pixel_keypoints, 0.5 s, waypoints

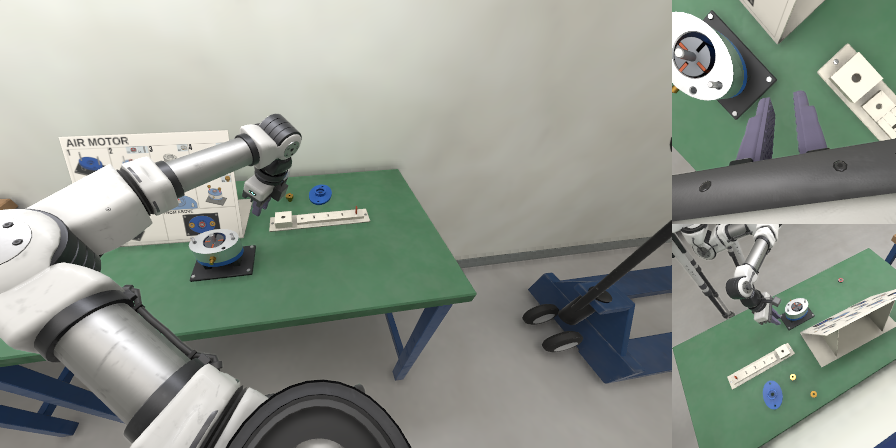R -195 -42 624, -40 55 74, 40 -62 67, 20. Camera 548, 0 -73 -69

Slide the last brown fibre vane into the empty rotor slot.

R490428600476468622487461602
